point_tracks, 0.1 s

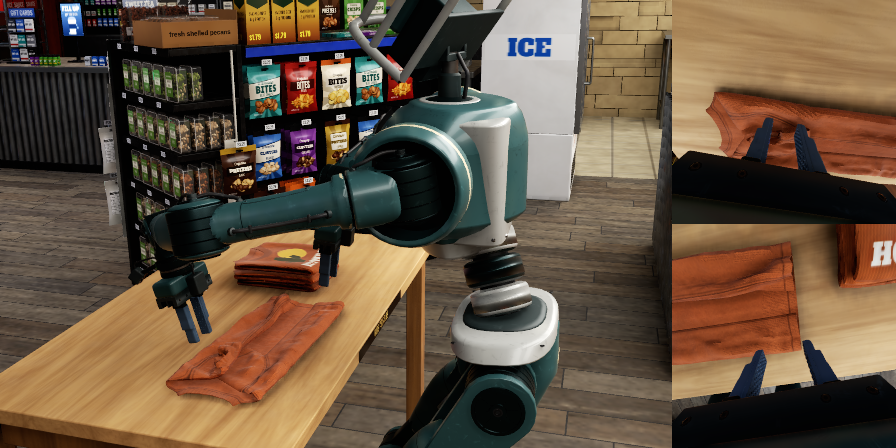R -17 109 1699, -9 95 31, 27 -28 92, 50. L -257 202 1506, 28 94 21, 43 -32 84, 30. Base. Camera 688, -2 -96 -29
0: (332.1, 220.8, 1.662)
1: (322.4, 280.2, 1.666)
2: (331.7, 269.1, 1.731)
10: (177.5, 271.7, 1.481)
11: (205.7, 325.0, 1.528)
12: (190.3, 336.7, 1.485)
base: (0.000, 0.000, 0.000)

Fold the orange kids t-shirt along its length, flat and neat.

0: (333.8, 221.1, 1.659)
1: (323.3, 280.4, 1.664)
2: (334.5, 269.8, 1.728)
10: (174.6, 273.1, 1.486)
11: (203.6, 326.1, 1.532)
12: (189.4, 337.5, 1.488)
